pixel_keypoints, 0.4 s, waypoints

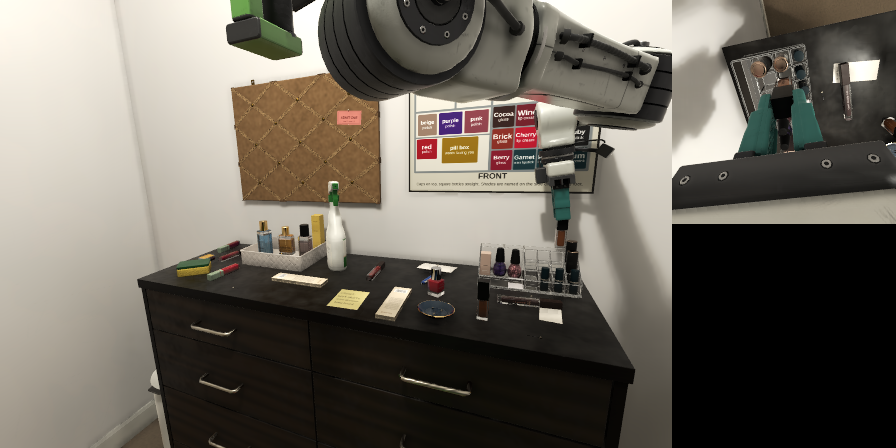R 530 -25 795, 18 97 15, -43 21 -88, 20. Base. Camera 361, -5 -98 -22

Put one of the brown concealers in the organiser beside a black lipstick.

R718428508722501504723504512 B500500500
